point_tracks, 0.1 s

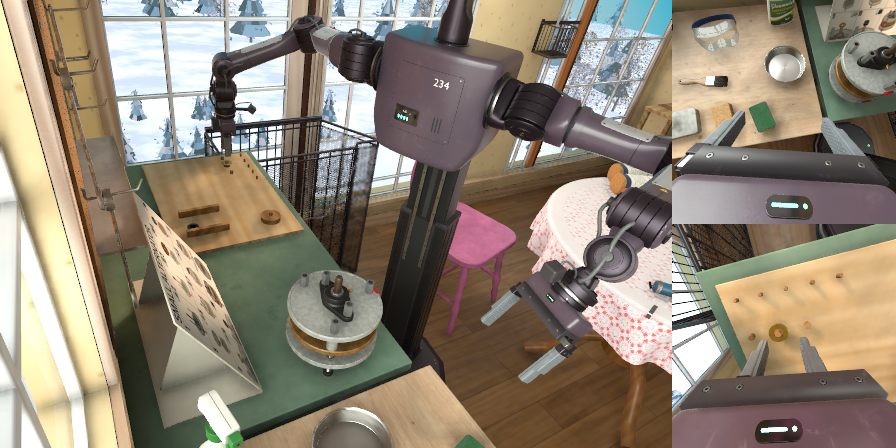R -376 -256 1609, -10 82 57, 35 57 -75, 45. L 284 200 775, -63 71 32, -24 -58 78, 110. Base. Camera 836, 11 -81 -57
0: (224.5, 115.3, 1.541)
1: (224.0, 144.2, 1.633)
2: (227.3, 152.7, 1.585)
10: (563.9, 296.6, 0.736)
11: (487.1, 315.5, 0.826)
12: (528.9, 376.9, 0.724)
base: (0.000, 0.000, 0.000)

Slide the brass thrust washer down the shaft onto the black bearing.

0: (224.4, 114.5, 1.547)
1: (223.9, 143.2, 1.641)
2: (226.9, 151.7, 1.592)
10: (564.1, 297.0, 0.736)
11: (487.2, 315.7, 0.826)
12: (529.0, 377.2, 0.724)
